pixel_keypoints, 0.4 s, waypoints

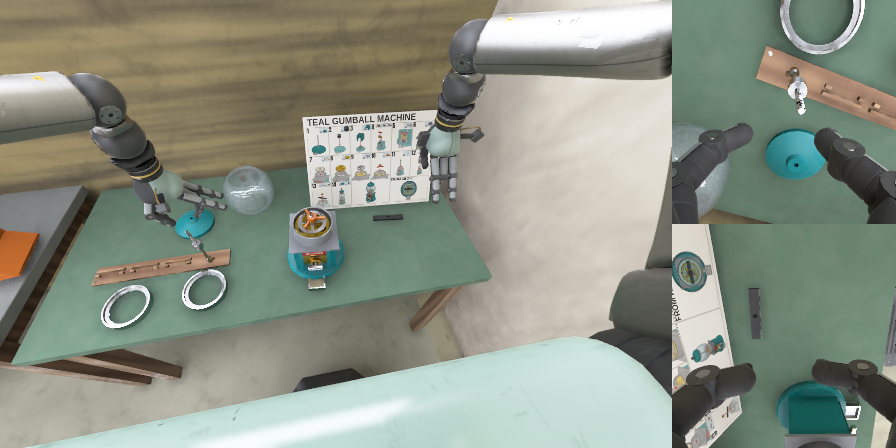R 250 -135 680, 0 60 80, 15 79 -59, 35, tips 0 -28 129, 23 99 132, 0 26 131, -23 103 129. L -392 -18 642, 1 60 80, -89 37 -27, 43, tips 0 31 145, 23 -101 131, 0 -30 146, -23 -101 131. Base. Camera 727, 0 -60 -80

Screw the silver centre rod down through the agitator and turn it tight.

R605367501587413504595437497t500500500i500504496m500500500r500500500 L331468592341518579367504579t500500500i500498498m500499500r500497497 B500500500
